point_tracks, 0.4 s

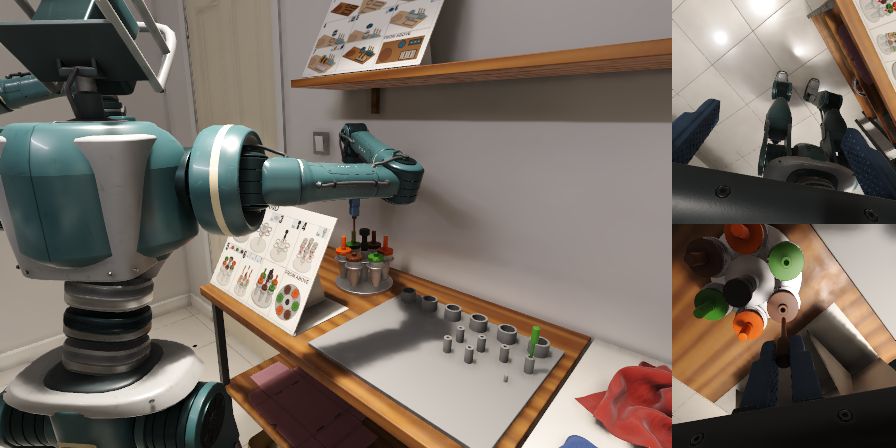R 52 -36 1066, 1 96 27, 24 26 -94, 12. L -528 -133 907, 1 96 28, 100 2 -8, 110. Base. Camera 511, -1 -96 -28
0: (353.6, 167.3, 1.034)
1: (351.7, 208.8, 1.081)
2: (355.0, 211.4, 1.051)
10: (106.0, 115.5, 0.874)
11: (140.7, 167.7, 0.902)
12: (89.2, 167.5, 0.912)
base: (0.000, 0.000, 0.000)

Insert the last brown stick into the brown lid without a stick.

0: (353.6, 170.6, 1.036)
1: (352.3, 212.3, 1.078)
2: (354.3, 214.0, 1.059)
10: (106.0, 115.5, 0.873)
11: (140.7, 167.6, 0.902)
12: (89.2, 167.4, 0.912)
